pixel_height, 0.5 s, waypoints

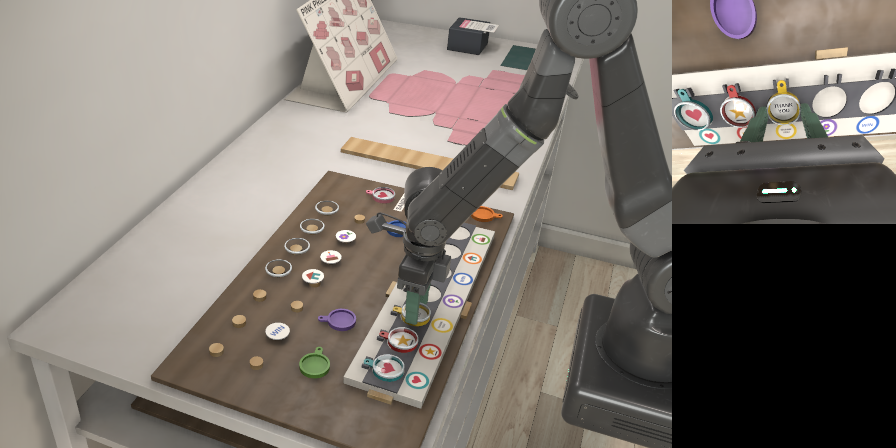R 156 832 968, 0 100 0, 39 0 92, 48. Base. Camera 886, 1 56 83, 100 -2 0

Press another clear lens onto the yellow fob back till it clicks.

R416310043500500500490 B500500500
